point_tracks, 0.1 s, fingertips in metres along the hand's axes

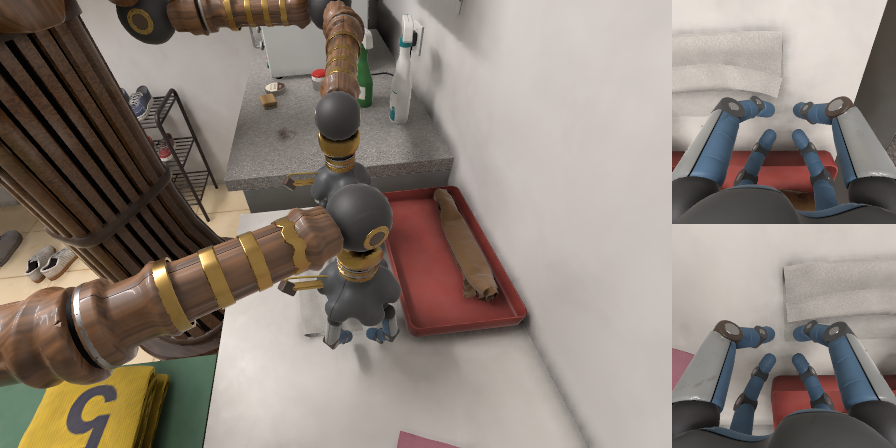R 41 183 582, 5 67 74, 64 -59 50, 44, tips 0 -32 179, 32 0 179, 0 32 179, -32 0 179. L 18 4 750, 5 68 73, -77 -44 46, 44, tips 0 32 179, 32 0 179, 0 -31 179, -31 0 179. Base. Camera 1419, -5 -68 -74
0: (357.0, 286.9, 0.494)
1: (346.2, 333.4, 0.567)
2: (366.7, 308.0, 0.598)
3 thumb: (0.000, -0.032, 0.179)
4 index: (0.032, 0.000, 0.179)
5 middle: (0.000, 0.032, 0.179)
6 ring: (-0.032, 0.000, 0.179)
10: (340.5, 186.8, 0.662)
11: (332.4, 218.8, 0.765)
12: (352.9, 230.6, 0.736)
13 thumb: (0.000, 0.032, 0.179)
14 index: (0.032, 0.000, 0.179)
15 middle: (0.000, -0.031, 0.179)
16 ring: (-0.031, 0.000, 0.179)
base: (0.000, 0.000, 0.000)

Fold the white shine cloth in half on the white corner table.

0: (353.6, 284.9, 0.495)
1: (344.7, 332.0, 0.567)
2: (365.7, 306.1, 0.599)
4 index: (0.033, 0.000, 0.179)
5 middle: (-0.001, 0.032, 0.179)
6 ring: (-0.033, 0.000, 0.179)
10: (338.2, 186.8, 0.659)
11: (331.0, 219.0, 0.763)
12: (351.9, 230.8, 0.732)
15 middle: (0.000, -0.032, 0.179)
16 ring: (-0.032, 0.000, 0.179)
